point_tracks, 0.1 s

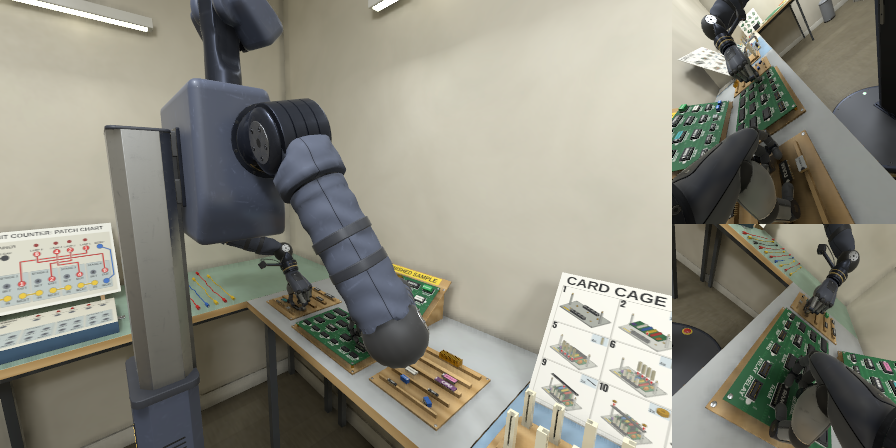R 73 345 845, 0 98 18, -61 -14 78, 15, tips 17 25 107, 17 66 108, 6 45 63, -10 43 56, -22 41 51. L -142 313 1106, 1 98 17, -67 -13 73, 22, tips 17 -21 107, 17 -72 107, 6 -44 74, -10 -40 66, -22 -39 60. Base. Camera 506, 0 -98 -18
0: (361.5, 305.9, 0.824)
1: (365.3, 348.8, 0.831)
2: (356.8, 343.1, 0.859)
3: (0.017, 0.025, 0.107)
4: (0.017, 0.066, 0.108)
5: (0.006, 0.045, 0.063)
6: (-0.010, 0.043, 0.056)
7: (-0.022, 0.041, 0.051)
10: (295.3, 277.1, 1.085)
11: (293.0, 306.4, 1.121)
12: (299.6, 310.2, 1.091)
13: (0.017, -0.021, 0.107)
14: (0.017, -0.072, 0.107)
15: (0.006, -0.044, 0.074)
16: (-0.010, -0.040, 0.066)
17: (-0.022, -0.039, 0.060)
base: (0.000, 0.000, 0.000)

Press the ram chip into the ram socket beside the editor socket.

0: (361.5, 305.4, 0.824)
1: (365.5, 348.4, 0.831)
2: (356.7, 342.5, 0.859)
3: (0.017, 0.024, 0.107)
4: (0.017, 0.068, 0.108)
5: (0.006, 0.045, 0.062)
6: (-0.011, 0.042, 0.056)
10: (295.3, 277.7, 1.085)
11: (293.4, 307.2, 1.120)
12: (299.2, 310.5, 1.093)
13: (0.017, -0.024, 0.107)
14: (0.017, -0.068, 0.108)
15: (0.006, -0.043, 0.073)
17: (-0.021, -0.039, 0.060)
